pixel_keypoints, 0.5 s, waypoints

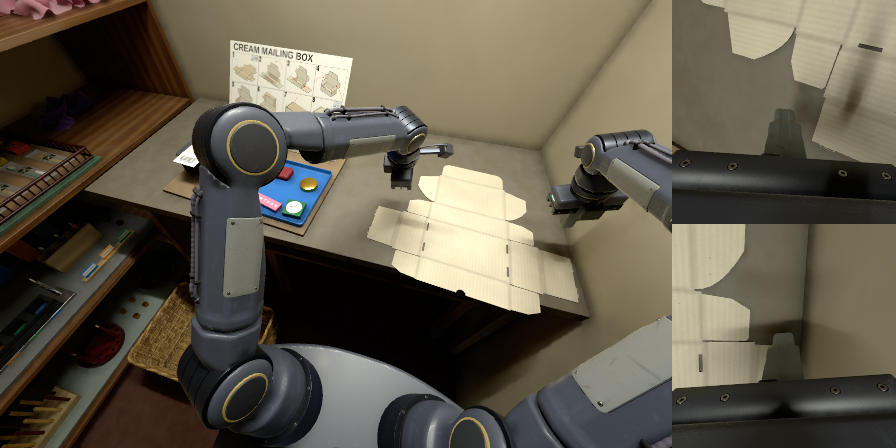R 550 -5 615, 34 52 79, 93 -8 -35, 0. L 182 -114 700, 24 29 93, -16 95 -25, 0. Base. Head 16 52. Camera 574, 0 -61 -79

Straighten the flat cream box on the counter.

R741464542 L563417538564452532564442532 B500500500
